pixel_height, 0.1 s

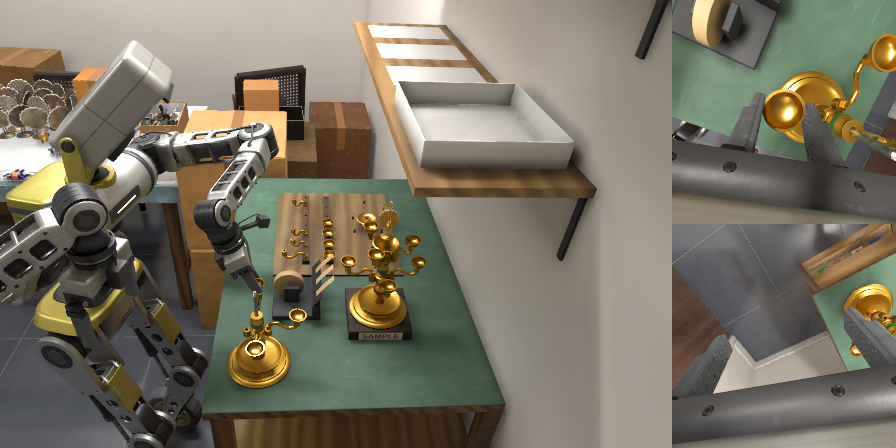R -342 618 582, 0 100 0, 21 0 98, 110. L -149 786 851, 37 93 4, 25 -5 -97, 37. Base. Camera 966, 3 58 81, 100 -5 0

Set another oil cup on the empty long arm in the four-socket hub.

R111313348 L255281178501500500463 B500500500
